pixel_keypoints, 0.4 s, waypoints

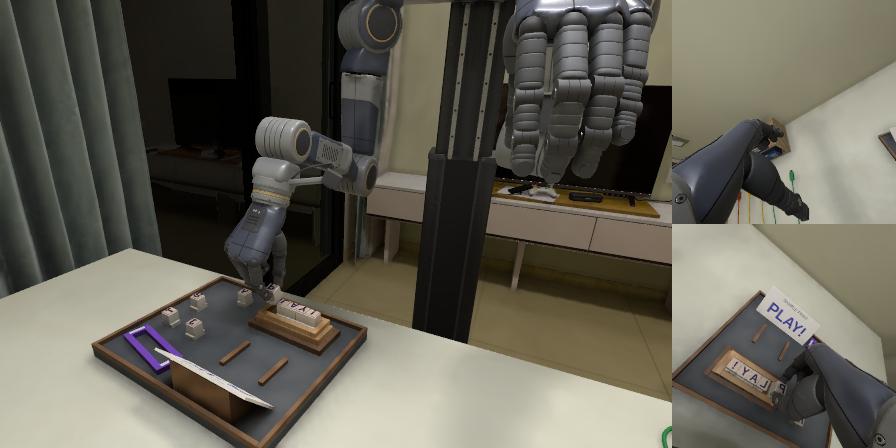R -105 103 616, 10 84 53, -52 50 -69, 5, tips 15 32 124, 16 59 126, 7 45 63, -10 42 56, -22 42 51. L 144 -61 294, -2 94 35, 31 -32 89, 96, tips 15 12 123, 21 -106 124, 4 -106 125, -13 -107 122, -28 -104 102. Base. Camera 395, 2 -94 -34

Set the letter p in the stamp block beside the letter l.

R421516505439602500432613505t501515495i502485495m500500500r500500500l501499501 L718124500676368500697400500 B500500500
